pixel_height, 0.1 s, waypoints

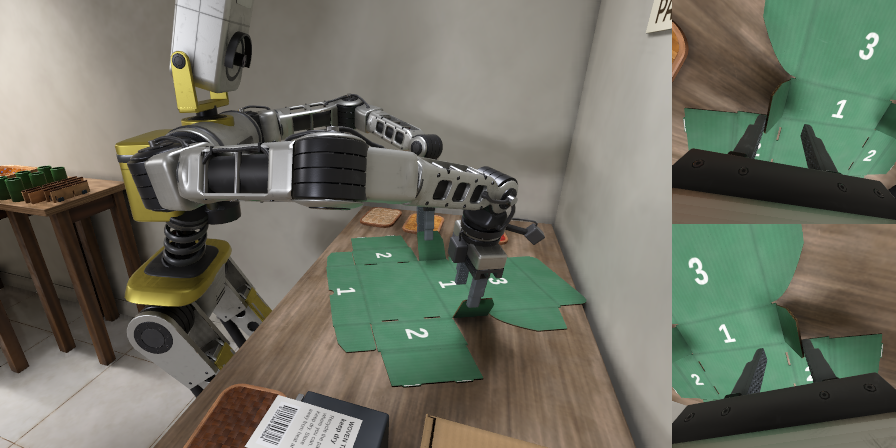R 233 390 603, -2 98 18, 8 18 -98, 50. L 211 390 864, 1 98 -18, 8 -18 -98, 50. Base. Camera 465, -1 38 92, 100 3 0

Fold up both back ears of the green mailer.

R460277080504500500494 L428234081496500500494 B500500500
